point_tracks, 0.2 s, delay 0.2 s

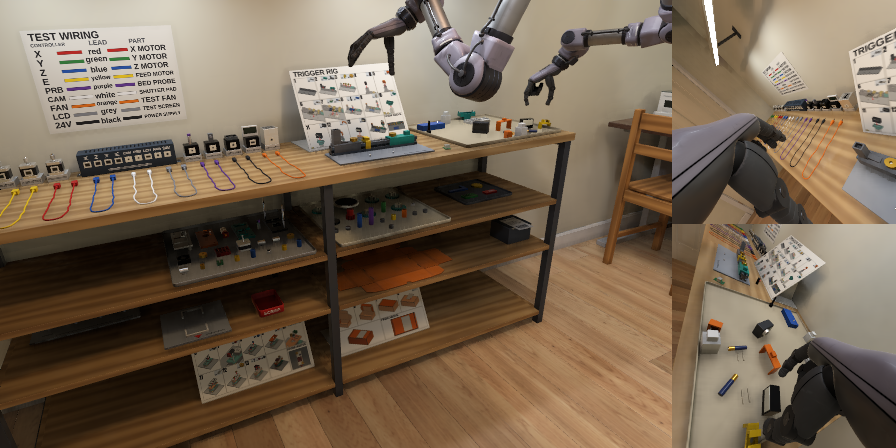R 763 -464 1698, 4 92 39, -95 -9 31, 37, tips 15 11 124, 24 82 126, 5 44 74, -11 40 66, -27 38 59. L 101 -444 1264, -21 91 35, 98 21 2, 96, tips 15 12 123, 26 -105 124, 5 -106 125, -16 -106 122, -40 -102 103. Base. Camera 1236, -5 -92 -39
0: (540.8, 67.3, 1.651)
1: (544.6, 100.8, 1.689)
2: (528.2, 100.7, 1.707)
3: (0.015, 0.011, 0.124)
4: (0.024, 0.082, 0.126)
5: (0.005, 0.044, 0.074)
6: (-0.011, 0.040, 0.066)
7: (-0.027, 0.038, 0.059)
10: (381.3, 20.1, 1.222)
11: (390.9, 70.2, 1.265)
12: (350.9, 61.1, 1.262)
13: (0.015, 0.012, 0.123)
14: (0.026, -0.105, 0.124)
15: (0.005, -0.106, 0.125)
16: (-0.016, -0.106, 0.122)
17: (-0.040, -0.102, 0.103)
base: (0.000, 0.000, 0.000)

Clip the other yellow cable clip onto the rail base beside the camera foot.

0: (545.2, 71.0, 1.657)
1: (547.7, 104.4, 1.699)
2: (531.6, 104.0, 1.709)
3: (0.015, 0.010, 0.124)
5: (0.005, 0.044, 0.073)
10: (381.3, 20.1, 1.222)
11: (391.0, 70.2, 1.265)
12: (350.9, 61.1, 1.262)
